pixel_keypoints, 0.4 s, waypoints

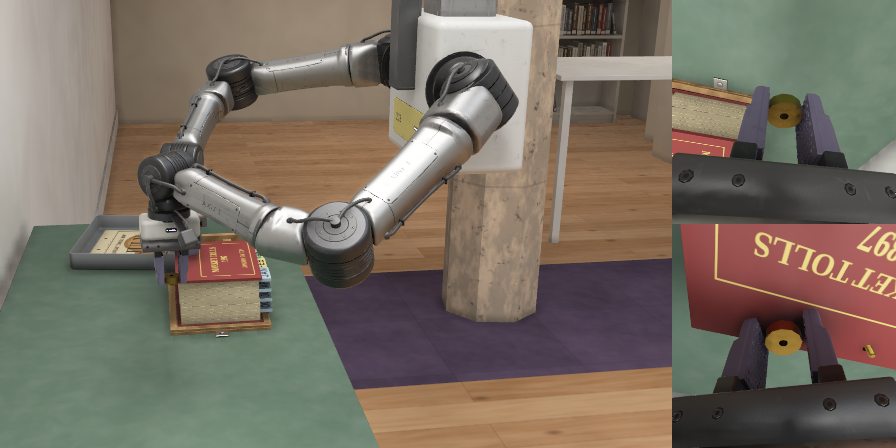R -301 46 1853, -2 96 30, 60 25 -76, 33. L -277 85 1571, -2 95 30, -96 6 -26, 26. Base. Camera 1519, 2 -95 -30

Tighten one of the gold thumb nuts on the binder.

R347446500345531492353534508 L333472500330574502342573498 B500500500
